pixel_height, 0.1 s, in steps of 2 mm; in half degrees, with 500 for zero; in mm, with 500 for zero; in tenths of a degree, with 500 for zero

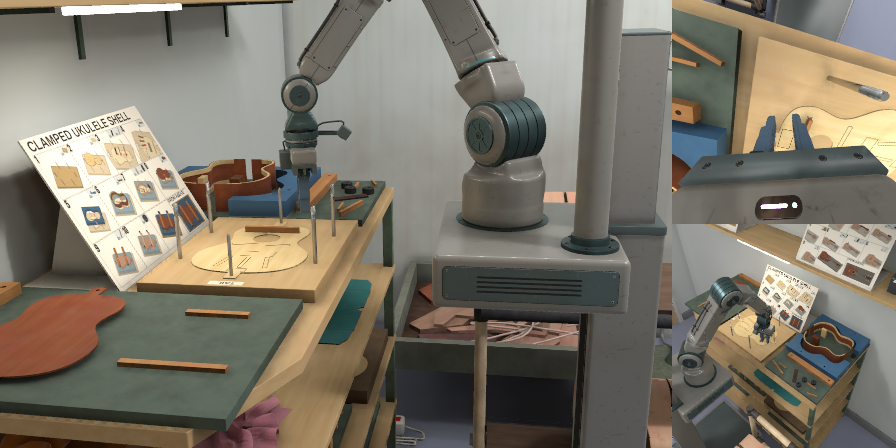R -78 394 1482, 0 100 0, 14 0 -99, 23. Base. Camera 1346, -1 28 96, 100 4 0

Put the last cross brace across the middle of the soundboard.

R325198478500472500499 B500500500
